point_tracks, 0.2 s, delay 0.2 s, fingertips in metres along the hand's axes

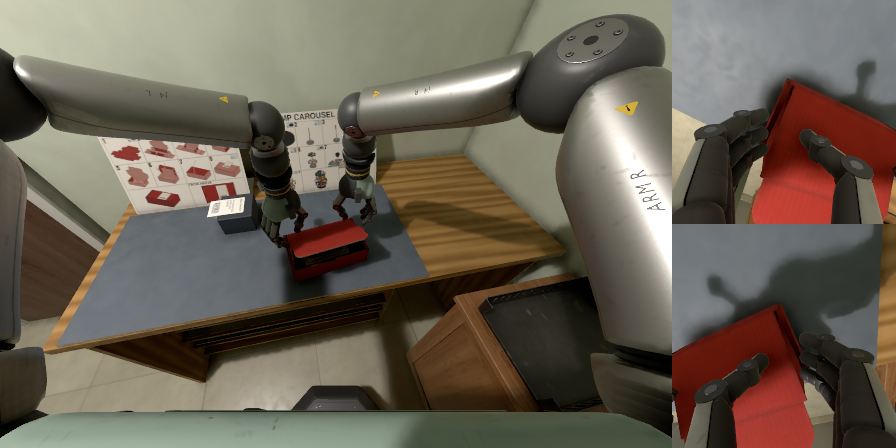R 54 -26 660, 1 67 74, 100 -1 0, 35, tips 0 -27 144, 23 26 147, 0 26 147, -23 26 147. L -131 25 616, 0 67 74, 78 -47 43, 36, tips 0 27 145, 23 -26 147, 0 -26 147, -23 -26 146. Base. Head 0 48. Camera 612, 0 -67 -75
0: (355.7, 181.1, 0.571)
1: (343.9, 214.3, 0.660)
2: (362.6, 214.1, 0.660)
3 thumb: (0.000, -0.027, 0.144)
4 index: (0.023, 0.026, 0.147)
5 middle: (0.000, 0.026, 0.147)
6 ring: (-0.023, 0.026, 0.147)
10: (279.7, 199.2, 0.527)
11: (296.1, 227.1, 0.628)
12: (278.6, 236.9, 0.604)
13 thumb: (0.000, 0.027, 0.145)
14 index: (0.023, -0.026, 0.147)
15 middle: (0.000, -0.026, 0.147)
16 ring: (-0.023, -0.026, 0.146)
base: (0.000, 0.000, 0.000)
head: (0.000, 0.838)

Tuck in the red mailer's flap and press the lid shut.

0: (360.0, 165.4, 0.563)
1: (338.4, 201.3, 0.645)
2: (366.7, 209.8, 0.626)
3 thumb: (0.000, -0.044, 0.145)
4 index: (0.023, 0.042, 0.147)
5 middle: (0.000, 0.042, 0.147)
6 ring: (-0.023, 0.042, 0.147)
10: (277.6, 189.3, 0.491)
11: (295.1, 220.2, 0.591)
12: (281.7, 230.2, 0.570)
13 thumb: (0.000, 0.018, 0.143)
14 index: (0.023, -0.020, 0.146)
15 middle: (0.000, -0.020, 0.146)
16 ring: (-0.023, -0.021, 0.146)
